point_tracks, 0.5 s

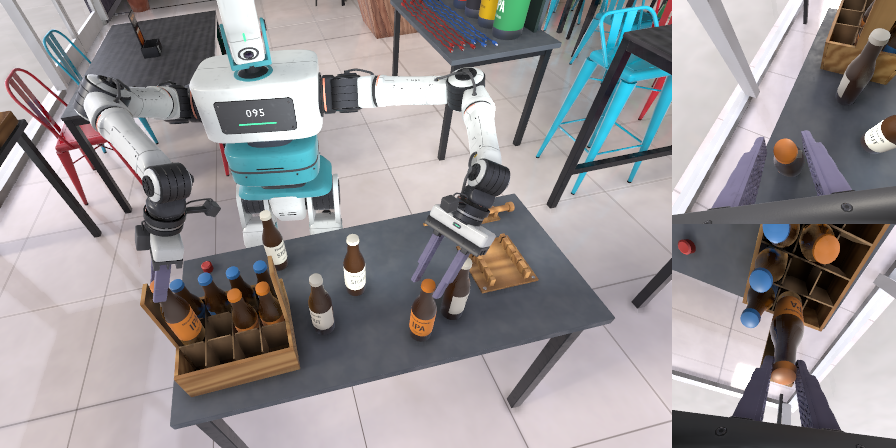R -361 131 775, -32 77 55, 44 63 -64, 29. L 200 131 832, -37 86 36, -66 -52 55, 48. Base. Camera 936, -7 -68 -73
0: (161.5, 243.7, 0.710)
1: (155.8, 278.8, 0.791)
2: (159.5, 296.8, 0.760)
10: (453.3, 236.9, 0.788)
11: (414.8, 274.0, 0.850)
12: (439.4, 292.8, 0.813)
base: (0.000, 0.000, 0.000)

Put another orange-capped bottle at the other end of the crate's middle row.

0: (177.1, 268.1, 0.765)
1: (170.9, 300.1, 0.844)
2: (174.1, 314.1, 0.819)
10: (452.0, 242.5, 0.802)
11: (414.2, 278.8, 0.864)
12: (438.5, 297.4, 0.827)
